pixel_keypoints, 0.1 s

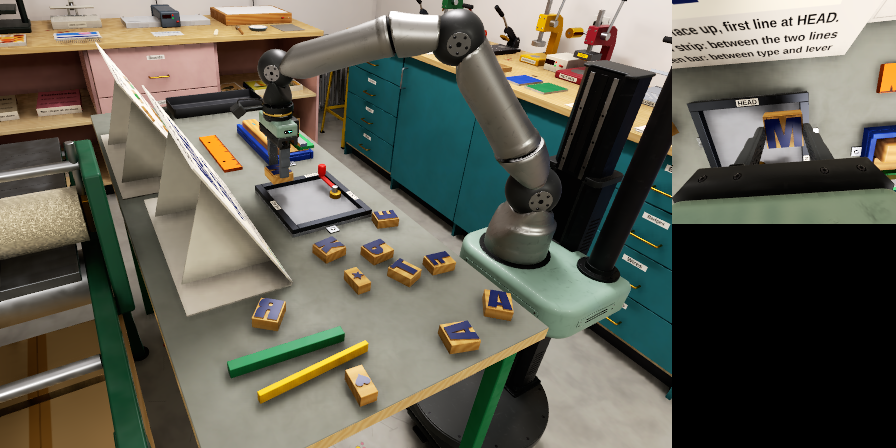R -133 -133 1071, -5 84 54, -49 -49 72, 53. Base. Camera 556, 5 -84 -54

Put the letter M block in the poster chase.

R440346507447428510436411504 B500500500
